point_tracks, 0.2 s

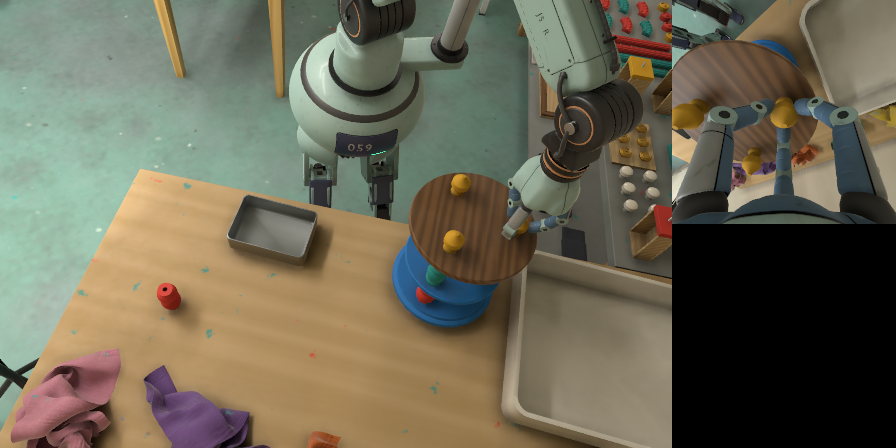R 303 -3 823, -6 52 85, 25 84 -49, 27, tips 0 -21 147, 19 11 146, -19 11 146. Base. Camera 962, 6 -52 -85
0: (550.2, 178.3, 0.720)
1: (512.7, 209.7, 0.834)
2: (525.1, 233.4, 0.811)
3: (0.000, -0.021, 0.147)
4: (0.019, 0.011, 0.146)
5: (-0.019, 0.011, 0.146)
base: (0.000, 0.000, 0.000)

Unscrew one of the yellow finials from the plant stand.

0: (550.4, 177.9, 0.720)
1: (511.1, 215.0, 0.828)
2: (526.8, 227.6, 0.817)
3: (0.000, -0.013, 0.143)
4: (0.010, 0.005, 0.142)
5: (-0.010, 0.006, 0.142)
